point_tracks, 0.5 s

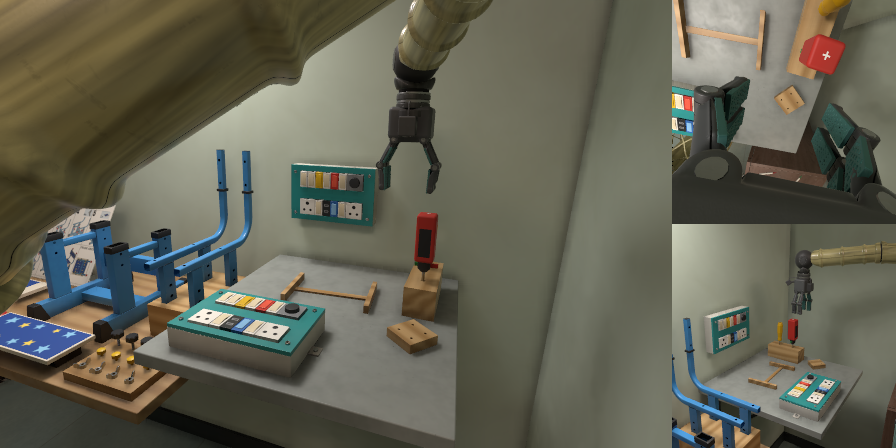R 144 -80 717, -2 97 25, 93 11 -35, 80. Base. Camera 394, 3 -97 -25
0: (410.8, 121.1, 0.686)
1: (382.4, 181.5, 0.734)
2: (432.1, 184.9, 0.699)
base: (0.000, 0.000, 0.000)

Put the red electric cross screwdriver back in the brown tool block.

0: (399.4, 118.0, 0.666)
1: (370.5, 180.2, 0.713)
2: (421.1, 183.9, 0.679)
